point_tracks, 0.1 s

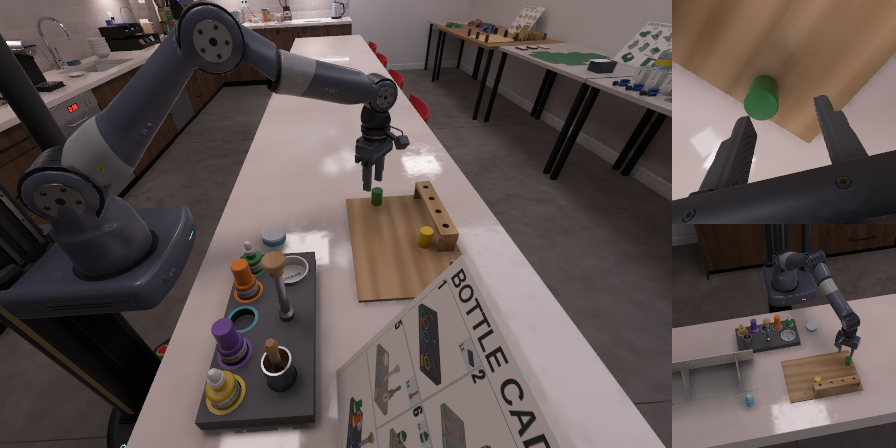R 98 -113 795, 3 78 63, -57 53 -62, 49. Base. Camera 508, -4 -77 -63
0: (374.1, 137.1, 0.719)
1: (378.3, 174.7, 0.816)
2: (365.3, 186.3, 0.773)
base: (0.000, 0.000, 0.000)

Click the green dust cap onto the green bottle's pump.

0: (377.9, 141.2, 0.738)
1: (381.7, 177.3, 0.836)
2: (369.3, 188.9, 0.793)
